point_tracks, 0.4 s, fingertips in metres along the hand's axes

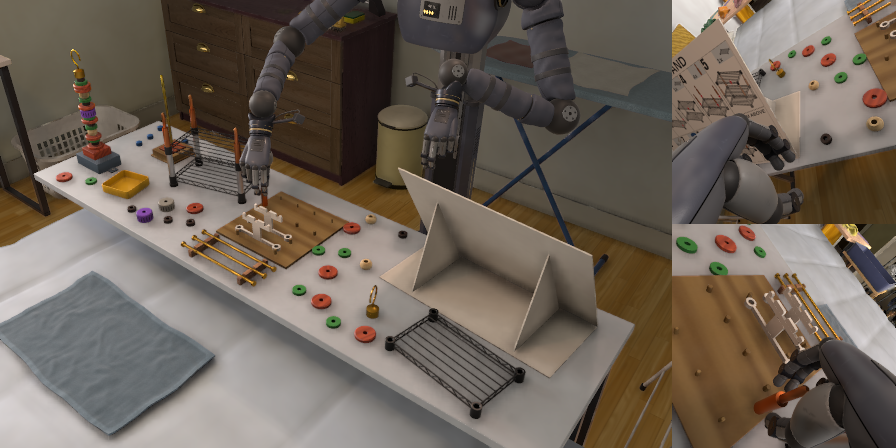R -195 -100 1765, 0 83 56, -15 56 -82, 28, tips 15 25 124, 23 68 125, 6 68 125, -10 40 66, -21 39 60. L 243 -163 1662, -1 82 57, 34 -53 78, 28, tips 15 -25 124, 24 -68 125, 6 -68 125, -10 -40 66, -21 -39 60. Base. Camera 982, 0 -82 -57
0: (260.0, 146.6, 1.697)
1: (265.1, 181.6, 1.785)
2: (260.9, 190.7, 1.745)
3 thumb: (0.015, 0.025, 0.124)
4 index: (0.023, 0.068, 0.125)
5 middle: (0.006, 0.068, 0.125)
6 ring: (-0.010, 0.040, 0.066)
7 little: (-0.021, 0.039, 0.060)
10: (434.6, 116.2, 1.594)
11: (432.3, 155.1, 1.681)
12: (428.2, 163.7, 1.644)
13 thumb: (0.015, -0.025, 0.124)
14 index: (0.024, -0.068, 0.125)
15 middle: (0.006, -0.068, 0.125)
16 ring: (-0.010, -0.040, 0.066)
17 little: (-0.021, -0.039, 0.060)
base: (0.000, 0.000, 0.000)

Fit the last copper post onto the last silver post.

0: (260.1, 147.3, 1.699)
1: (264.9, 182.7, 1.784)
2: (261.0, 191.0, 1.748)
3 thumb: (0.015, 0.029, 0.124)
4 index: (0.023, 0.064, 0.125)
5 middle: (0.006, 0.065, 0.125)
6 ring: (-0.010, 0.040, 0.065)
10: (434.6, 116.2, 1.594)
11: (432.3, 155.0, 1.681)
12: (428.1, 163.6, 1.644)
13 thumb: (0.014, -0.025, 0.124)
17 little: (-0.022, -0.039, 0.059)
